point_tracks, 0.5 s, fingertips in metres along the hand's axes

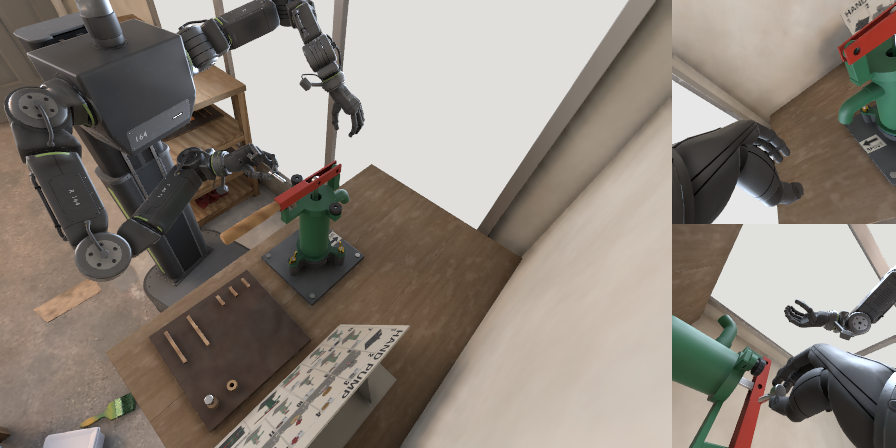R -158 -124 781, 76 49 -43, 64 -70 32, 10, tips 13 28 104, 21 50 106, 5 50 105, -8 37 47, -18 35 42. L 23 -267 910, -8 63 77, -87 -43 26, 35, tips 12 -16 105, 18 -63 105, 3 -63 105, -10 -63 102, -23 -64 91. Base. Camera 839, 7 -63 -77
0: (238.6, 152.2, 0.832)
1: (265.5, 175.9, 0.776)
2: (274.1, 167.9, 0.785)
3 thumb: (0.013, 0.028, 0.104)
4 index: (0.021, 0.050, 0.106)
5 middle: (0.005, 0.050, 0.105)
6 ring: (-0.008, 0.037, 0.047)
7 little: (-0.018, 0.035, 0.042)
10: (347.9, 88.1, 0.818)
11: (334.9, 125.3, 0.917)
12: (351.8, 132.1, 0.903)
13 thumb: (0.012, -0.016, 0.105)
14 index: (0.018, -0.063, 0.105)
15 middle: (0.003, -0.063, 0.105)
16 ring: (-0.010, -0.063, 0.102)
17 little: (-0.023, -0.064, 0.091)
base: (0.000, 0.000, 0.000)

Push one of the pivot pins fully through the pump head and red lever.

0: (277.9, 130.9, 0.856)
1: (306.4, 154.3, 0.804)
2: (312.1, 149.9, 0.811)
3 thumb: (0.016, 0.044, 0.099)
4 index: (0.018, 0.039, 0.102)
5 middle: (0.005, 0.042, 0.102)
10: (348.2, 88.2, 0.819)
11: (335.1, 125.3, 0.918)
12: (352.1, 132.1, 0.904)
13 thumb: (0.012, -0.016, 0.104)
14 index: (0.018, -0.062, 0.106)
16 ring: (-0.010, -0.063, 0.101)
